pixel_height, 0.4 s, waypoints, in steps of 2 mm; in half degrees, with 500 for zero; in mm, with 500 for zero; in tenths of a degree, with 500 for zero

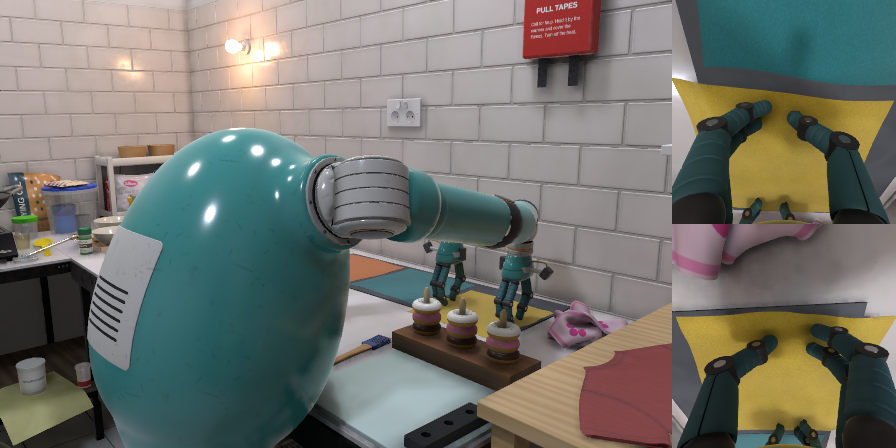R 408 465 1283, -1 100 1, -75 0 -66, 33, tips 0 -16 145, 12 37 146, -12 33 146. L 283 464 1433, -1 100 1, 75 0 66, 22, tips 0 12 145, 12 -21 146, -12 -33 147. Base. Camera 1246, 0 19 98, 100 2 0

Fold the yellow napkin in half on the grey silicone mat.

R515315389500500500467t500525487i500476495m500477495 L449296390501500500489t500492500i500506500m500501500 B500500500
